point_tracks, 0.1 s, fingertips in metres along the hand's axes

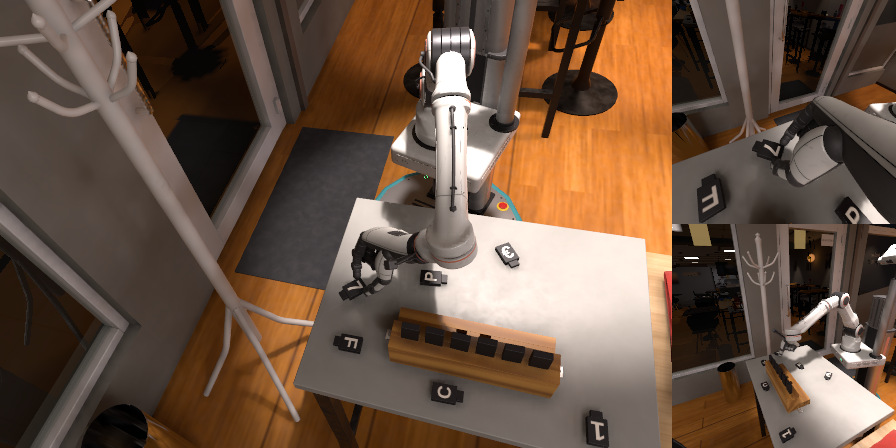R 64 133 1148, -29 73 62, -45 -67 58, 15, tips 22 42 176, 22 93 177, 9 64 90, -14 60 80, -31 59 72. Base. Camera 1900, -13 -60 -79
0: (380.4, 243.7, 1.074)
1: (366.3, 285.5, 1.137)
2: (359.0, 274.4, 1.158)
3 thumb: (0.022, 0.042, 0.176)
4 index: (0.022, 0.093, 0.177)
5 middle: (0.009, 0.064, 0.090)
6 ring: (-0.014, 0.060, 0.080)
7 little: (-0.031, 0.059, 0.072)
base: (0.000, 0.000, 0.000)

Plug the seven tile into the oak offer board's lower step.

0: (382.2, 240.9, 1.070)
1: (368.8, 282.3, 1.135)
2: (365.0, 276.2, 1.149)
3 thumb: (0.024, 0.063, 0.170)
4 index: (0.025, 0.072, 0.171)
6 ring: (-0.014, 0.060, 0.079)
